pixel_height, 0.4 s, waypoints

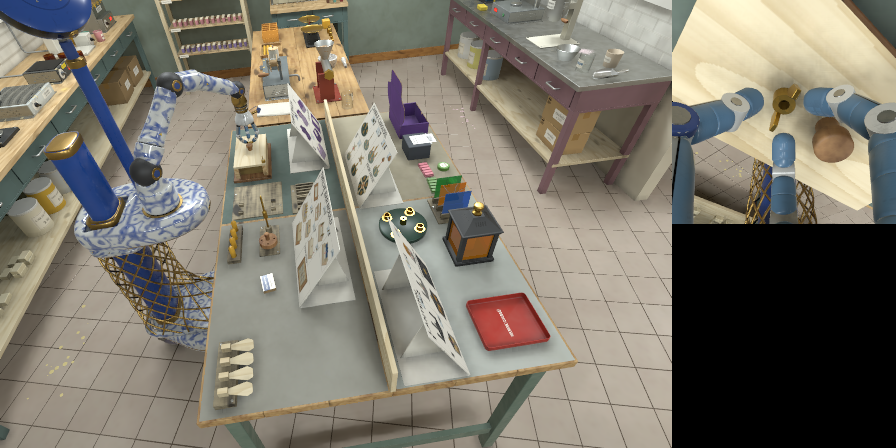R -486 980 1639, 0 100 0, 28 0 -96, 33, tips 0 -25 147, 21 12 146, -21 12 146. Base. Camera 1095, -4 70 72, 100 6 0

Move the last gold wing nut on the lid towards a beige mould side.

R249141096500500500486t500509500i493497500m507497500 B500500500
